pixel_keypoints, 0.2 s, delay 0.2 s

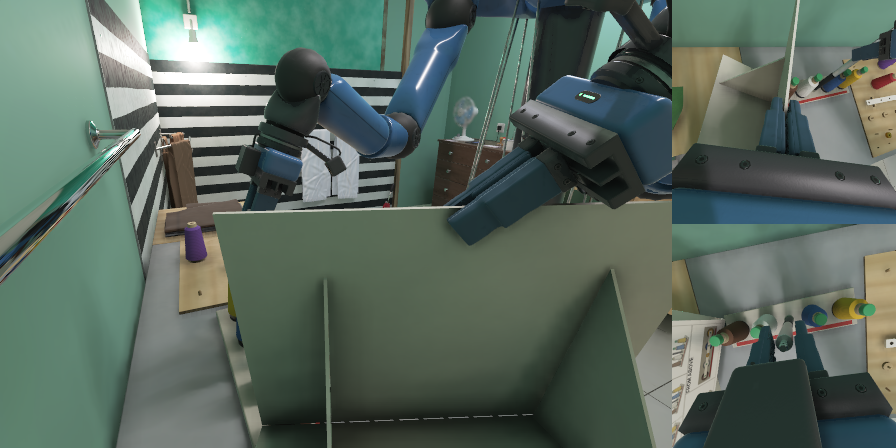R -125 9 494, -36 91 18, -42 -33 85, 27. L 104 -4 268, -73 59 34, -3 -52 85, 7. Base. Camera 443, 2 -93 -36

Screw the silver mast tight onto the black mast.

R418385469419517503411500503 L782330499625480489634499511 B500500500
